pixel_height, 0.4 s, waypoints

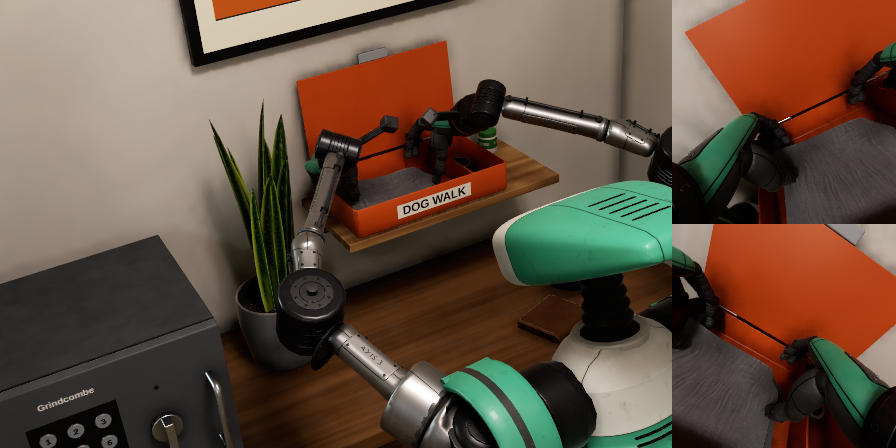R 77 803 1649, -27 95 15, -43 -25 87, 72, tips 15 3 124, 24 90 125, 6 91 125, -10 40 66, -21 39 59. L -68 804 1584, 16 93 32, 42 23 -88, 35, tips 15 -22 125, 24 -72 125, 6 -72 125, -10 -41 65, -21 -39 60. Base. Camera 1075, -5 48 87, 99 11 0

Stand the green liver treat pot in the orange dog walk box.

R424158283500500499501t500500501i500499500m500500500r500500500l501500499 L348182283500500500499t500499500i500500500m500500500r500501501l500499499 B500500500
